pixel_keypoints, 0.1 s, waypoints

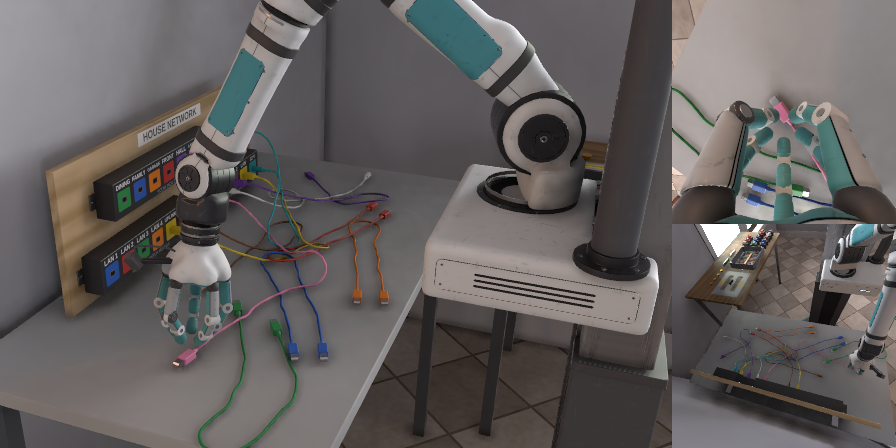R -229 169 1203, -13 96 24, 48 -15 86, 30, tips 0 -23 146, 22 -7 146, 13 18 146, -14 18 147, -21 -7 147. Base. Camera 707, 3 -91 -41

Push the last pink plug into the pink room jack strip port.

R360563500343677500363665500t500500501i500501500m500501500r500500500l500500500 B500500500
